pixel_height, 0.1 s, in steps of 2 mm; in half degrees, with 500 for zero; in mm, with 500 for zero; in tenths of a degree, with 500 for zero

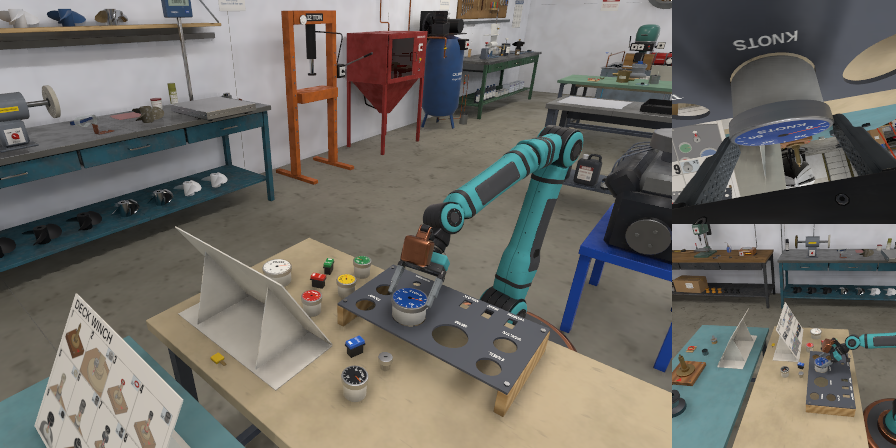R 178 632 879, -44 65 -62, 81 0 -58, 90. Base. Camera 1603, -1 44 90, 100 1 0

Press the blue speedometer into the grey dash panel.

R409296483500500500490 B500500500
